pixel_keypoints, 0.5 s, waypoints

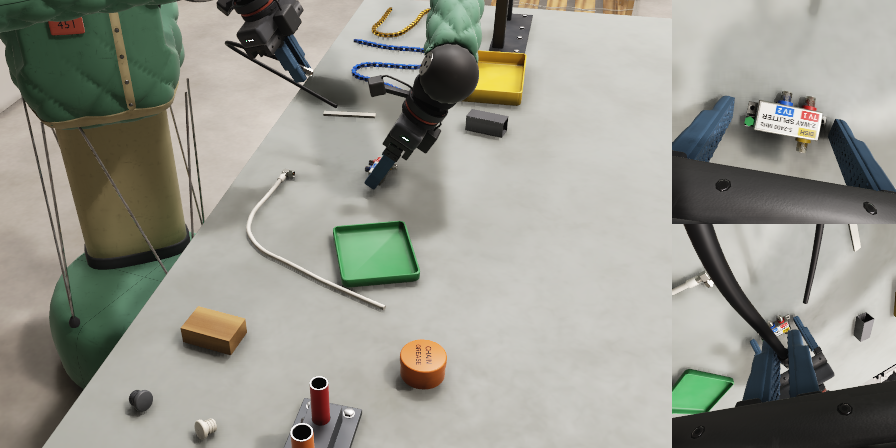R -57 -246 1255, 46 65 60, 40 -76 51, 9. L 77 -97 1306, -45 61 65, 34 -56 76, 85. Camera 700, -3 -81 -58

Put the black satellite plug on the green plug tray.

R421190441469283443477267435 L592309480563365480545410482
